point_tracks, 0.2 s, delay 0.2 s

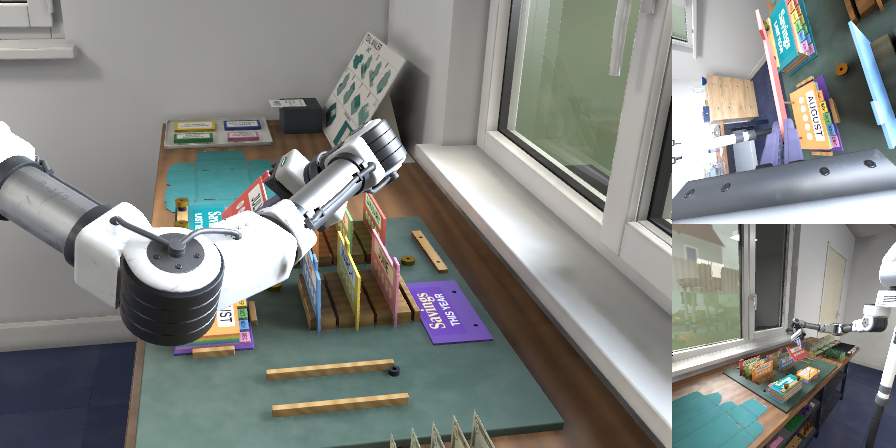R -108 -8 1097, -71 39 59, 68 61 41, 3. Base. Camera 627, 2 -92 -40
0: (318.2, 182.9, 1.026)
1: (255.6, 212.3, 1.092)
2: (267.0, 222.2, 1.102)
base: (0.000, 0.000, 0.000)

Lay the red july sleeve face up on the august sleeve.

0: (304.3, 227.4, 1.021)
1: (231.8, 239.4, 1.075)
2: (238.9, 250.4, 1.084)
